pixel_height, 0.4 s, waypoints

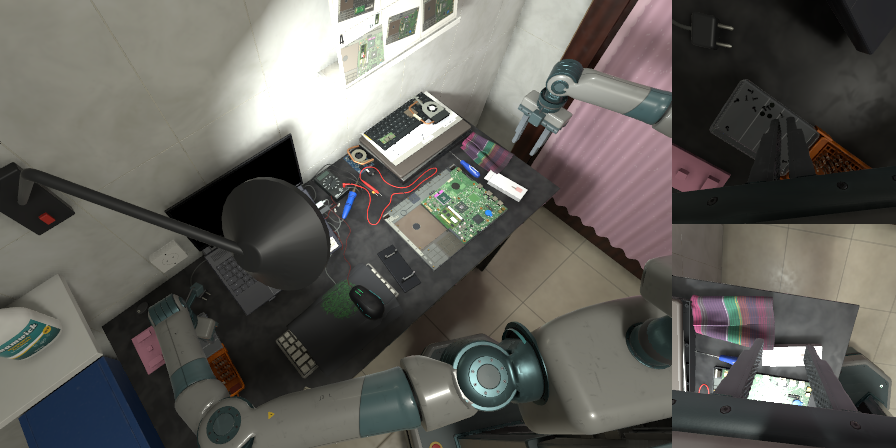R 540 983 790, -1 100 0, 64 0 -77, 56. L -423 1113 234, 0 100 -1, 99 0 -17, 9. Base. Camera 1131, -5 88 47, 100 5 0

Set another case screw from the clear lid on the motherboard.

R524143147500500500500 L208337013500500500501 B500500500
